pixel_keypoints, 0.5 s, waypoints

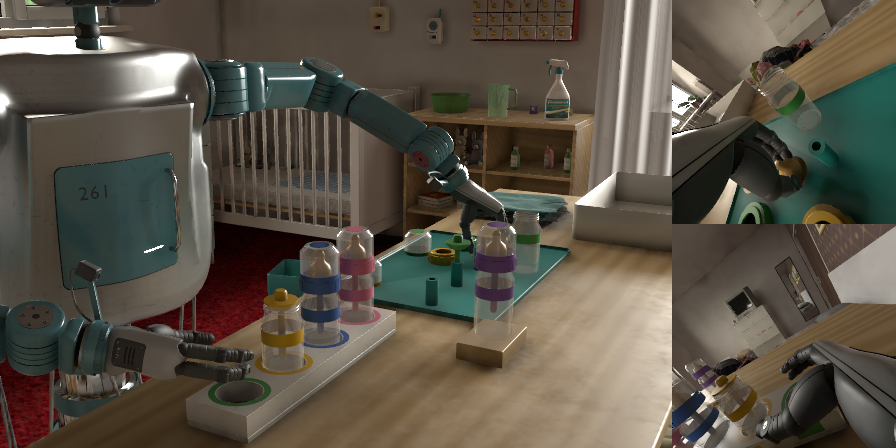R -141 157 1010, 75 8 66, 63 19 -75, 72, tips 15 3 124, 22 90 125, 4 90 125. L 291 45 1608, 1 97 26, -100 1 2, 24, tips 16 -28 124, 21 -67 125, 4 -67 125. Base. Camera 1291, -1 -97 -25

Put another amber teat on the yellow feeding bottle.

R300688500t500500500i500499500m500500500 L635395455625487455640487455t500492499i500504499m500503499
